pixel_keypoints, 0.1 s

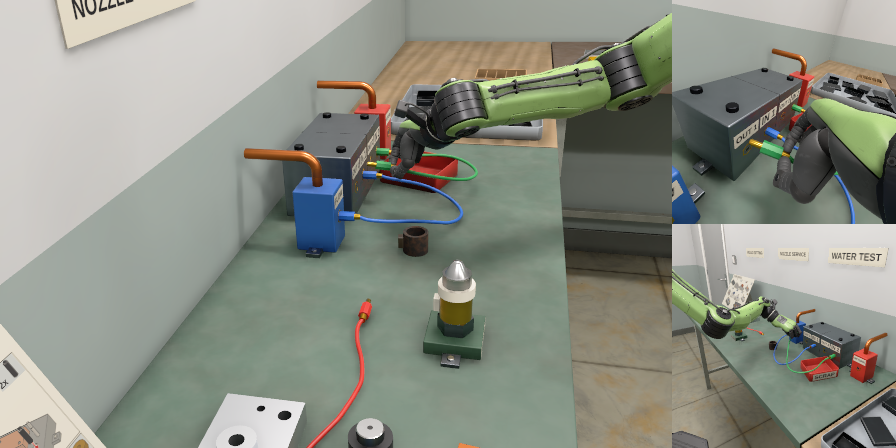R 100 -92 1203, -39 75 53, 2 -57 82, 0, tips 17 35 106, 19 55 108, 6 45 63, -10 43 55. Base. Camera 1417, -5 -89 -45

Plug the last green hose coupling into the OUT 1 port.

R580341505555430507555422507t501507497i501495497m500500501r500500500 B500500500
